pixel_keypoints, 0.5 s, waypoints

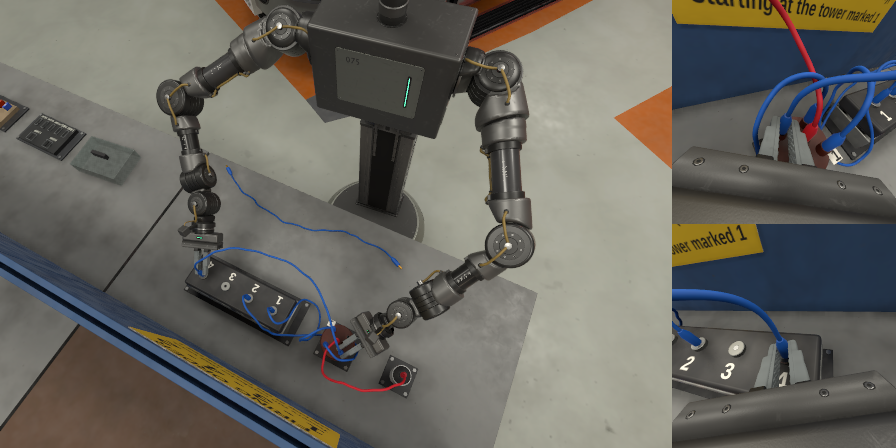R -417 144 1134, -8 99 11, -99 -9 9, 13. L 20 353 1014, -74 59 32, -48 -80 37, 13. Base. Camera 1191, -4 -41 -91

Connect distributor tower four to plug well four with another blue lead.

R367510500373569499359566500 L539655500502675501510700496 B500500500
